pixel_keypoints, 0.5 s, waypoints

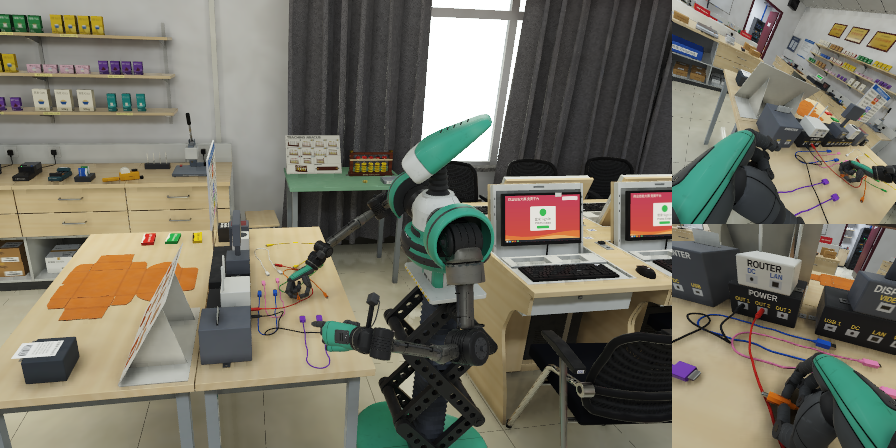R -147 293 1875, 3 99 -11, -99 1 -12, 0, tips 17 35 106, 19 56 108, 7 43 64, -10 41 58, -22 41 52. L -2 274 1322, -2 6 100, 100 2 2, 72, tips 15 12 123, 15 -106 124, 6 -44 74, -10 -40 67, -21 -39 60. Base. Camera 934, 3 -94 -35

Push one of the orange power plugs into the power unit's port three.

R461553493465599494457599493t502512493i503487491m500501498r499502498l500501499 L499659500515648500482648500t500500500i500500500m500500500r500501500l501500499 B500500500
